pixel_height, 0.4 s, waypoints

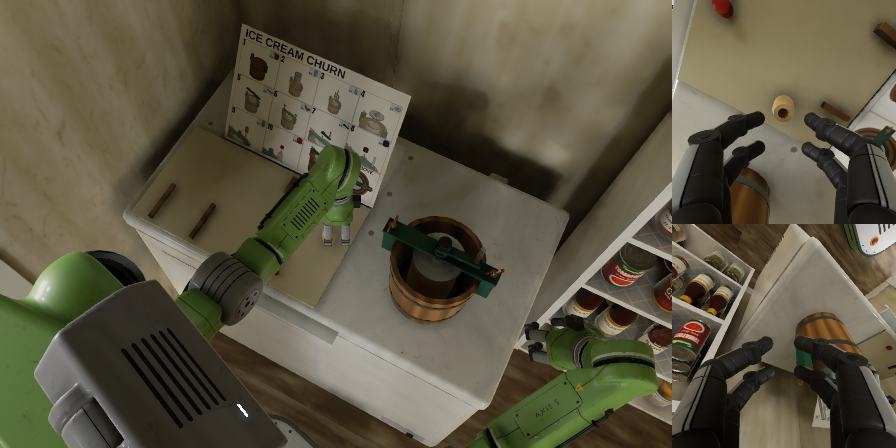R 377 1108 311, -9 89 44, -98 0 -19, 21, tips 18 -19 147, 18 19 147, -18 19 147, -18 -19 147. L 3 1285 607, 0 100 0, 0 0 100, 41, tips 19 29 147, 18 -29 146, -18 -29 146, -18 29 146. Base. Camera 1370, 0 90 43, 100 0 0

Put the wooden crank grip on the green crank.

R547334261500500500501t500500500i500500500m500501500r500500500 L336233043500499500499t500500500i500500500m500500500r500500500 B500500500
